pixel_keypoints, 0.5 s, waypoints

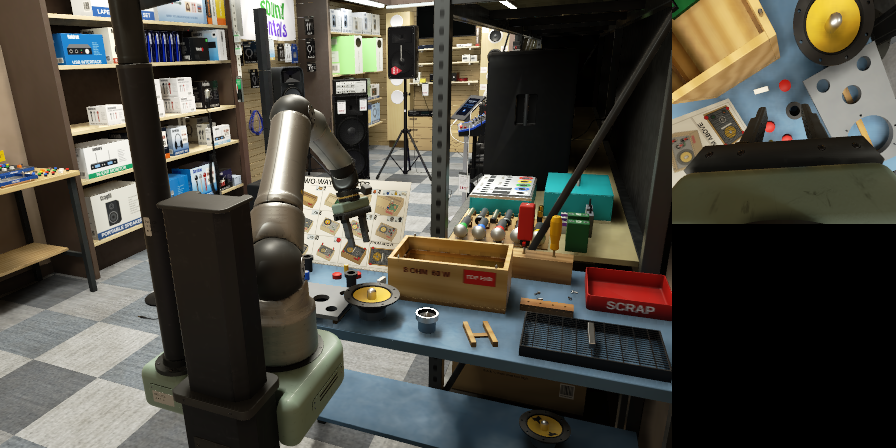R 67 49 1488, 23 97 9, -73 23 -64, 49. Base. Camera 655, -4 -95 -31

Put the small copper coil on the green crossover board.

R455488550471538555456549552 B500500500
